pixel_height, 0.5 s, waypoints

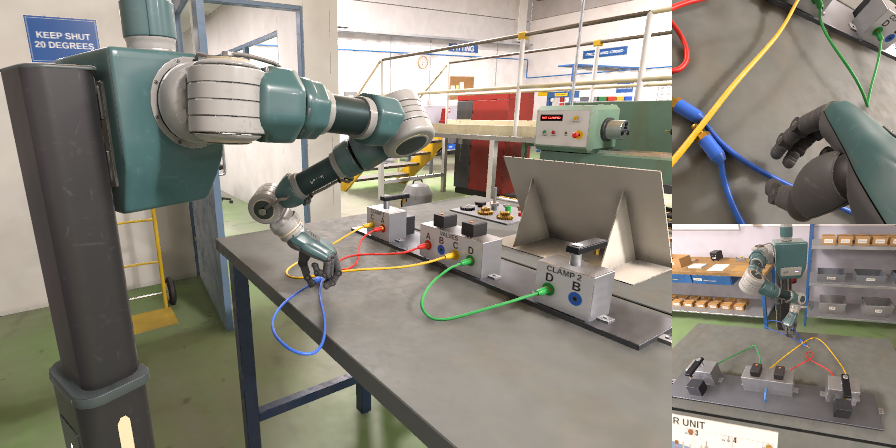R -47 384 923, -2 100 8, 100 2 4, 19, tips 15 30 124, 24 65 126, 6 63 125, -10 40 66, -21 39 59. Base. Camera 415, -1 26 97, 100 2 0

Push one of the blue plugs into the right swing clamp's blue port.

R318288012499499500484t500507500i500489500m500491500r500501500l501500501 B500500500
